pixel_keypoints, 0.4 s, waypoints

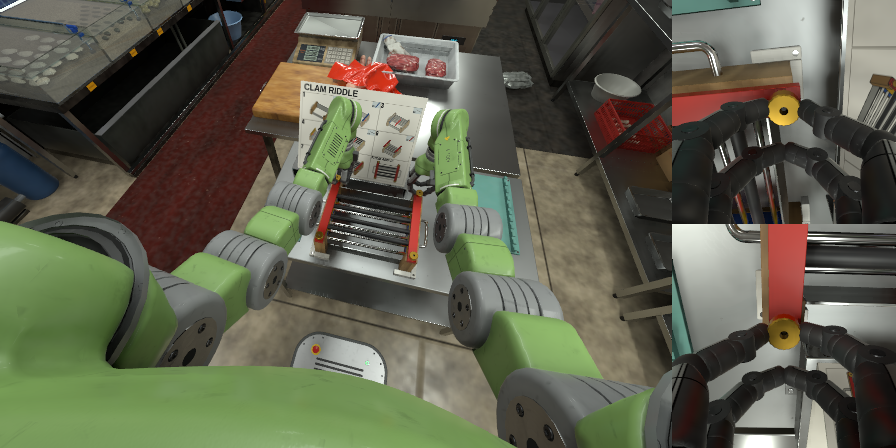R 288 -123 843, 0 50 87, -98 -16 9, 18, tips 18 -16 146, 18 17 147, -18 5 142, -18 -5 142. L 22 -161 865, 0 50 87, 35 -81 47, 18, tips 19 16 145, 18 -17 146, -18 -4 141, -18 6 142. Base. Head 13 60. Camera 791, 0 -50 -87

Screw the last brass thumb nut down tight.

R596409497587447496581444499t500524488i500466482m500478487r500522487 L505393496506429491502435501t500475488i500537480m500522487r500477486 B500500500 E499499
